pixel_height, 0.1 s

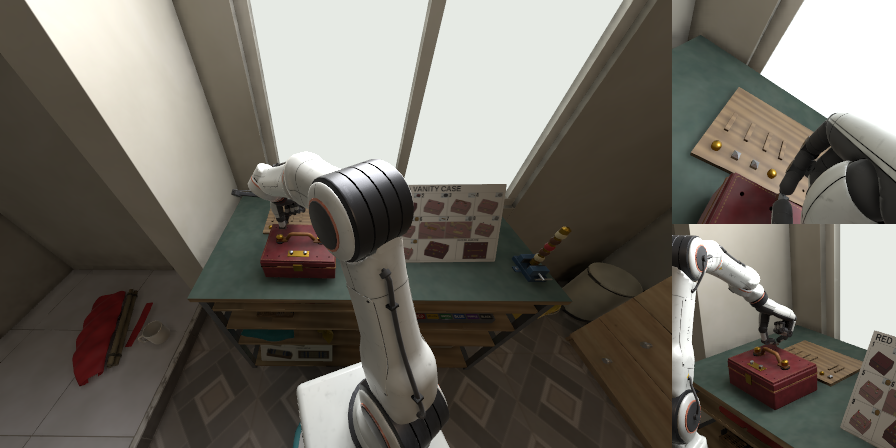R -191 589 648, -1 100 -4, 13 4 99, 0, tips 24 51 155, 26 81 157, 9 64 89, -14 61 79, -31 60 72. Base. Camera 708, 0 67 74, 100 0 0

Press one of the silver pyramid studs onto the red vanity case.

R286224113499500500500t500505498i501497498m500500500r500500500l501500500 B500500500
